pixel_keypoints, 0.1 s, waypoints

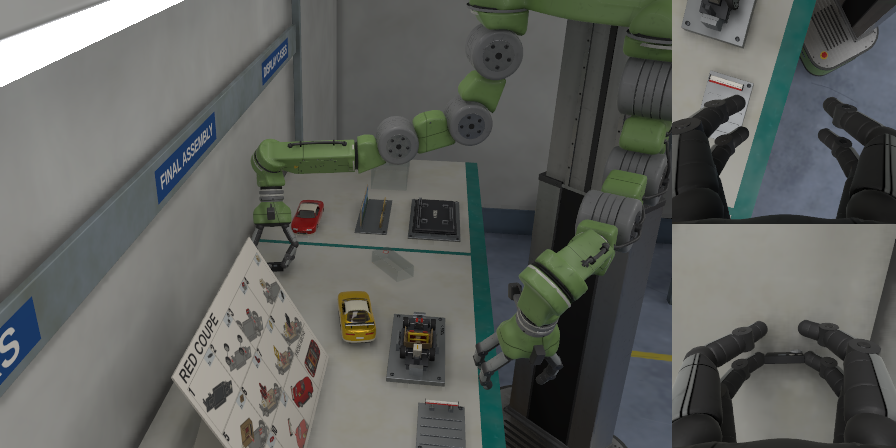R -150 94 1727, 4 100 5, -100 4 -8, 29, tips 18 -23 145, 18 22 145, -18 28 147, -18 -28 147. L 298 248 1206, -4 66 75, 99 -6 11, 75, tips 18 46 147, 18 -46 147, -18 -46 147, -18 46 147. Base. Camera 875, 0 -90 -44

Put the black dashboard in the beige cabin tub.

R438480498452553499427555498t500495501i500506502m500500501r500500501 L691659501702713500645720500t500500500i500500500m500500500r500500500 B500500500
